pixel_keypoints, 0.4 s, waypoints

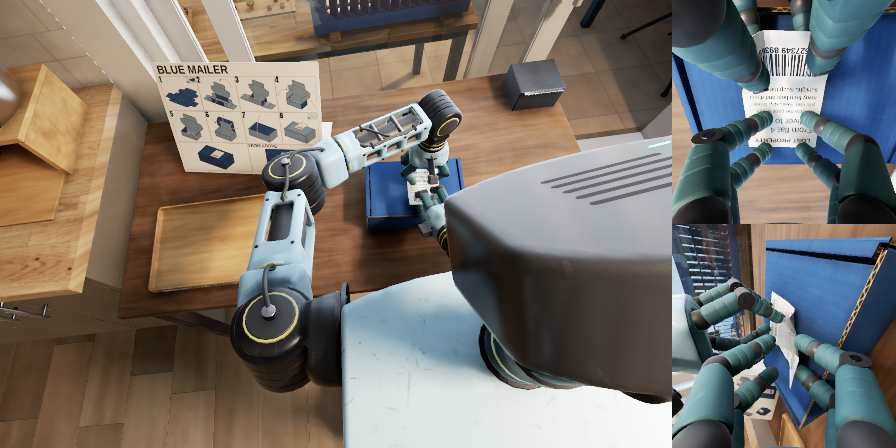R 211 -59 823, -15 -57 81, 20 78 59, 16, tips 19 -15 131, 19 17 131, -19 17 132, -19 -13 130. L 212 -122 868, 9 38 92, -100 2 9, 25, tips 19 23 130, 19 -18 129, -19 -19 129, -19 20 130. Base. Camera 859, -10 -40 -91

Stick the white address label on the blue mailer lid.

R623510489589458487592480492t500499500i500503500m500500498r500498501 L591385508574427508595425507t500500501i500496502m500497501r500502501 B500500500
